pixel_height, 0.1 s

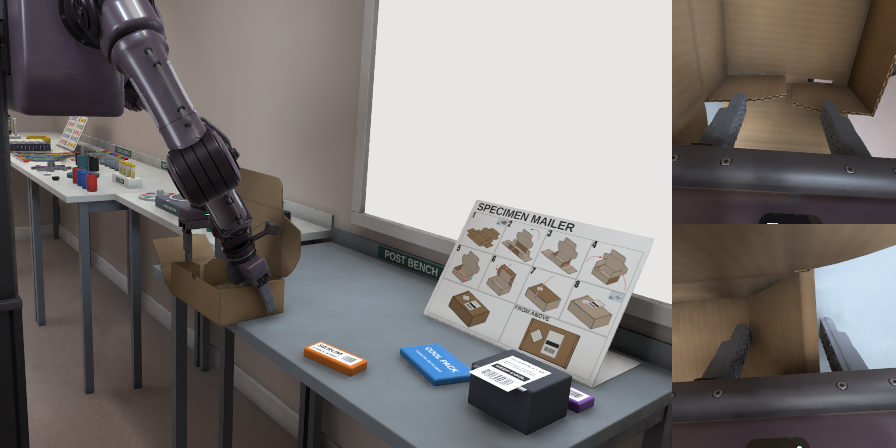R -140 474 1296, 33 90 27, 63 0 -78, 65. L -304 419 1449, 1 100 0, -78 1 -63, 69. Base. Camera 505, 1 22 98, 100 -6 0

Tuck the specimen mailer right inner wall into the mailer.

R262301030500500500461 L201258076500500501501 B500500500
